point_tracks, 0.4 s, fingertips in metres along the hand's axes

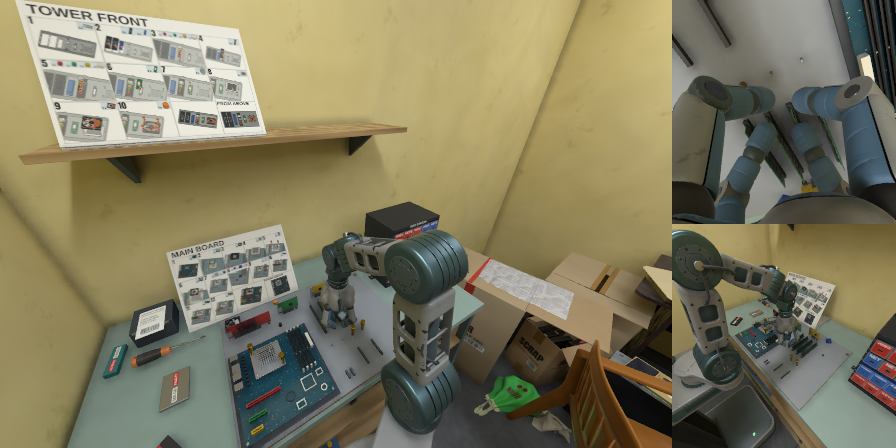R 6 312 736, 0 88 48, -77 -31 56, 28, tips 0 -24 157, 23 0 157, 0 24 157, -23 0 158. Base. Camera 739, 0 -88 -48
0: (337.0, 291.3, 0.678)
1: (342.5, 322.0, 0.723)
2: (331.1, 314.0, 0.750)
3 thumb: (0.000, -0.024, 0.157)
4 index: (0.023, 0.000, 0.157)
5 middle: (0.000, 0.024, 0.157)
6 ring: (-0.023, 0.000, 0.158)
base: (0.000, 0.000, 0.000)

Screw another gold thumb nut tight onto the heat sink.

0: (353.8, 290.6, 0.696)
1: (359.4, 318.3, 0.748)
2: (345.3, 315.1, 0.759)
3 thumb: (0.000, -0.023, 0.158)
4 index: (0.023, 0.000, 0.158)
5 middle: (0.000, 0.023, 0.157)
